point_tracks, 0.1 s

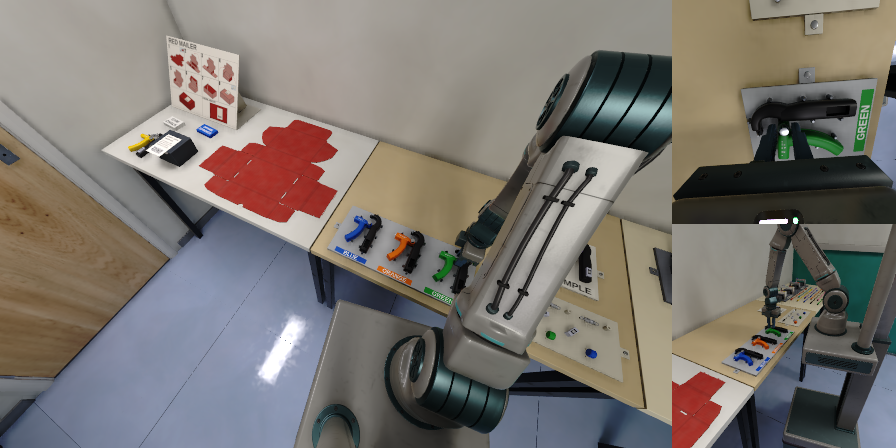R 381 106 765, 1 56 83, -45 75 -49, 19. Base. Camera 1563, 0 -55 -84
0: (477.6, 237.9, 0.665)
1: (460.7, 252.6, 0.774)
2: (458.1, 263.0, 0.755)
base: (0.000, 0.000, 0.000)

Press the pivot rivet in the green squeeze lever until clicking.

0: (478.2, 237.3, 0.662)
1: (461.4, 251.1, 0.774)
2: (458.2, 263.6, 0.751)
